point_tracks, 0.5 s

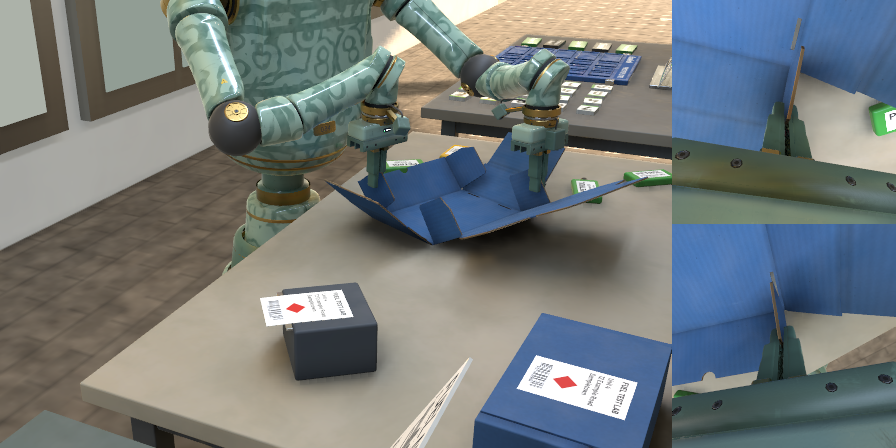R 76 -84 1483, -3 91 42, -78 25 -57, 2. L 383 -75 1482, 3 94 35, 79 -24 57, 2. Base. Camera 589, 0 -92 -40
0: (377.7, 118.5, 1.432)
1: (378.9, 177.8, 1.489)
2: (370.2, 180.3, 1.476)
10: (539.9, 121.8, 1.440)
11: (539.8, 182.4, 1.488)
12: (532.4, 184.8, 1.476)
base: (0.000, 0.000, 0.000)

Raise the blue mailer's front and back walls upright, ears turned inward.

0: (379.4, 119.4, 1.428)
1: (379.9, 178.7, 1.486)
2: (371.9, 181.0, 1.474)
10: (527.0, 116.4, 1.460)
11: (529.5, 177.1, 1.502)
12: (522.7, 179.2, 1.491)
